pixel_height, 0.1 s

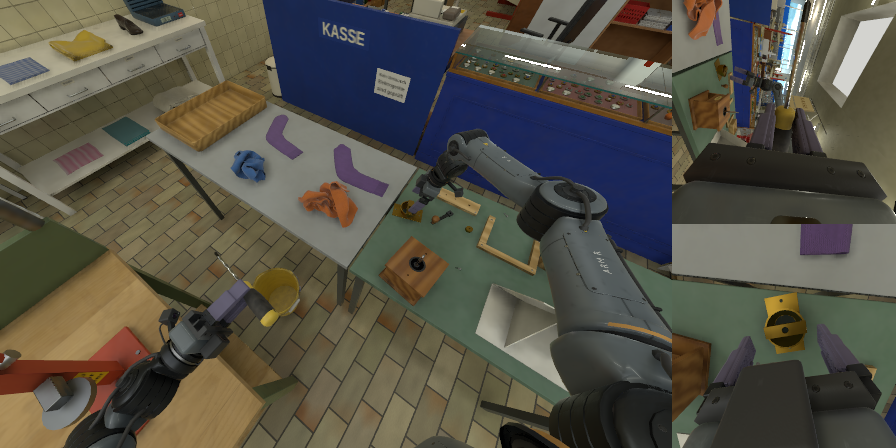R 306 685 533, -24 97 8, 32 0 95, 90. L -180 446 121, 64 -9 76, -6 -100 -6, 27. Base. Camera 777, 0 85 53, 100 0 0

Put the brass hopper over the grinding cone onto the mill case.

R411203064500500500500 L243290331500500500473 B500500500
